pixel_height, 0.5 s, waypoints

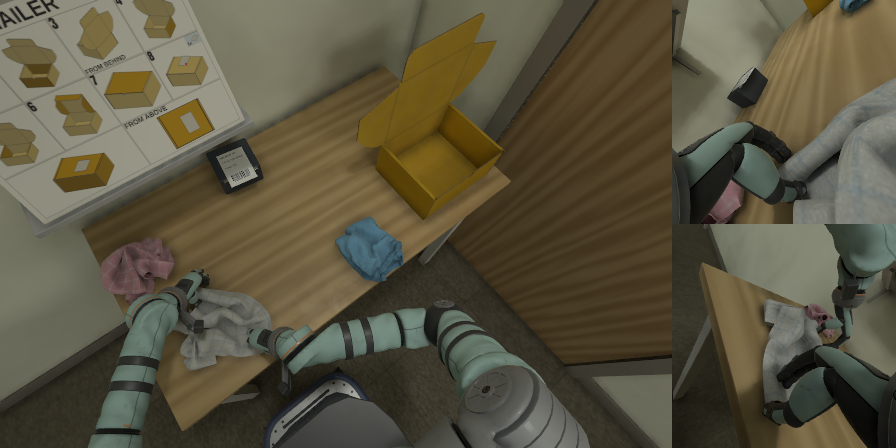R -141 882 90, -1 100 -1, -92 0 40, 30, tips 13 18 104, 18 60 105, 4 60 105. L -313 880 216, -1 100 0, -14 0 -99, 35, tips 13 -15 105, 18 -63 106, 3 -63 105. Base. Camera 897, 3 91 42, 100 -3 0

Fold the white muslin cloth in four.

R265343011500500500501t500500500i500501501m500500500 L201291015500500500501t500500500i500500500m500500500 B500500500
